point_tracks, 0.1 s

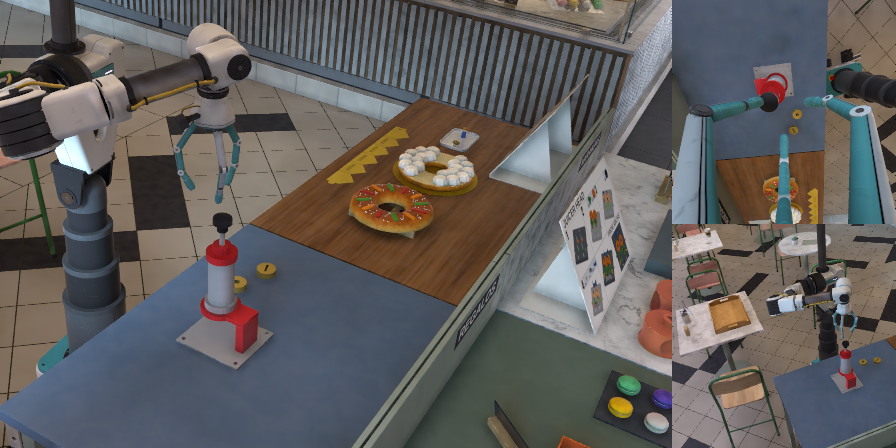R -248 -73 1596, -9 85 53, -40 -51 76, 71, tips 0 -42 199, 36 21 200, -37 21 200. Base. Camera 1170, 9 -84 -53
0: (211.8, 132.4, 1.533)
1: (217.9, 197.7, 1.561)
2: (205.3, 175.9, 1.631)
3: (0.000, -0.042, 0.199)
4: (0.036, 0.021, 0.200)
5: (-0.037, 0.021, 0.200)
base: (0.000, 0.000, 0.000)

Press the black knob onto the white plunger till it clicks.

0: (199.2, 119.1, 1.545)
1: (205.5, 184.6, 1.572)
2: (193.1, 162.6, 1.645)
3: (0.000, -0.044, 0.200)
4: (0.038, 0.022, 0.200)
5: (-0.038, 0.022, 0.200)
